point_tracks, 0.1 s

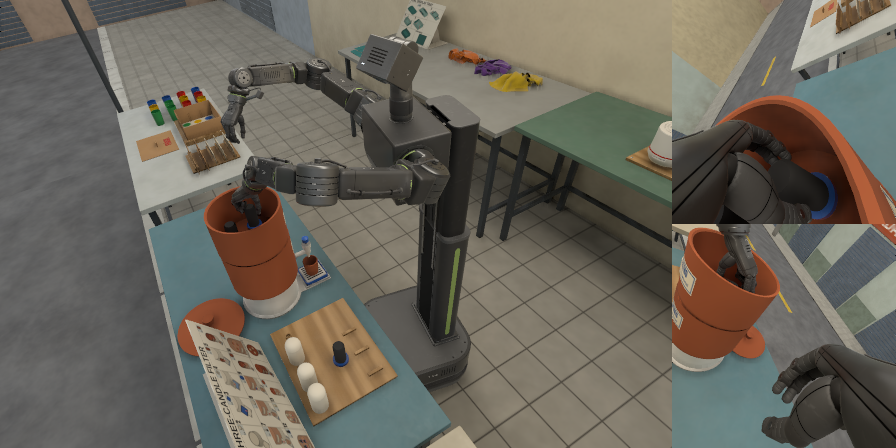R -344 -306 1414, 11 74 66, -48 62 -61, 22, tips 13 22 105, 20 57 105, 5 56 105, -8 34 56, -18 33 50. L -272 -44 1262, 12 74 66, 93 15 -34, 44, tips 13 -11 105, 20 -68 105, 5 -67 105, -8 -33 53, -18 -33 47. Base. Camera 1858, -11 -74 -66
0: (228.6, 105.5, 1.335)
1: (242.2, 134.2, 1.427)
2: (234.7, 140.0, 1.401)
3: (0.013, 0.022, 0.105)
4: (0.020, 0.057, 0.105)
5: (0.005, 0.056, 0.105)
6: (-0.008, 0.034, 0.056)
7: (-0.018, 0.033, 0.050)
10: (238.7, 178.1, 1.182)
11: (258.0, 210.4, 1.251)
12: (240.8, 207.7, 1.272)
13: (0.013, -0.011, 0.105)
14: (0.020, -0.068, 0.105)
15: (0.005, -0.067, 0.105)
16: (-0.008, -0.033, 0.053)
17: (-0.018, -0.033, 0.047)
base: (0.000, 0.000, 0.000)

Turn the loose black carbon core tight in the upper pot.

0: (228.6, 105.6, 1.334)
1: (242.1, 134.2, 1.427)
2: (234.6, 140.1, 1.401)
3: (0.013, 0.021, 0.104)
6: (-0.008, 0.034, 0.055)
7: (-0.018, 0.033, 0.049)
10: (238.2, 177.9, 1.181)
11: (257.3, 206.4, 1.265)
12: (239.7, 210.9, 1.258)
13: (0.013, -0.017, 0.104)
14: (0.020, -0.066, 0.105)
15: (0.005, -0.064, 0.104)
16: (-0.009, -0.034, 0.055)
17: (-0.018, -0.033, 0.050)
